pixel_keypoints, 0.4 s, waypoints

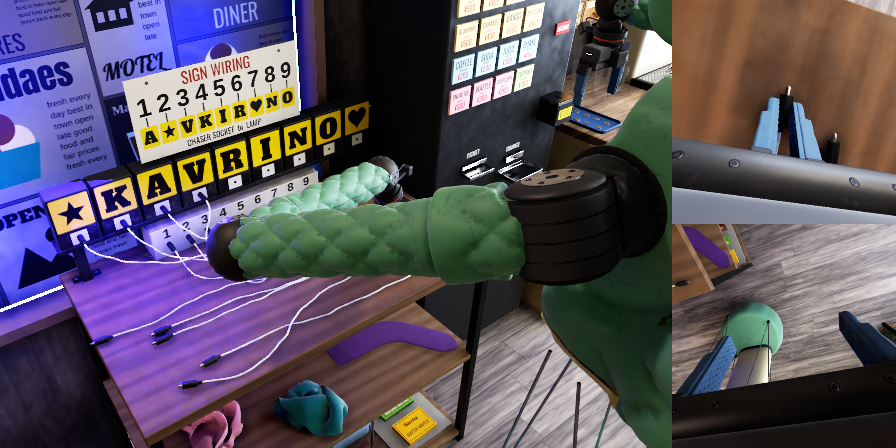R 608 -304 1400, 2 82 57, 85 -32 42, 110. L 181 3 1588, 36 59 72, 61 44 -66, 12. Base. Camera 928, -2 -82 -57

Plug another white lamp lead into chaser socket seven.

R768230500738315500774296500 L550441485565485490559480485 B500500500
